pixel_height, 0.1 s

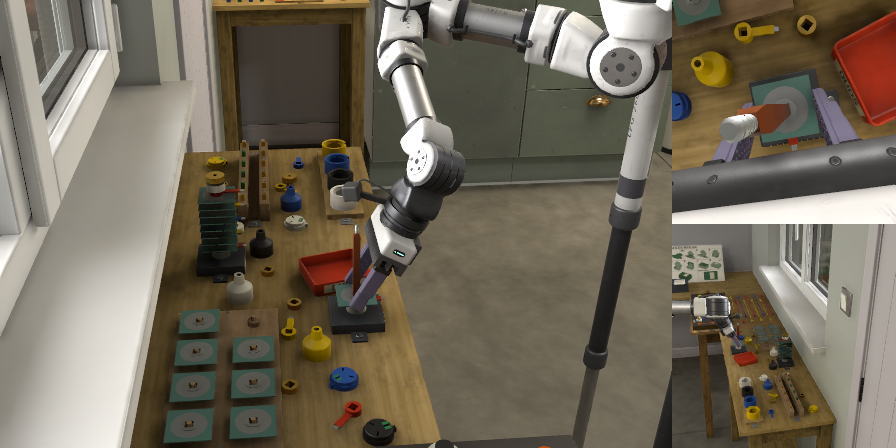R 30 683 1048, -49 87 -4, -9 0 100, 57. Base. Camera 737, 0 48 88, 100 0 0

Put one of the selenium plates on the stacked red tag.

R356290051500500500490
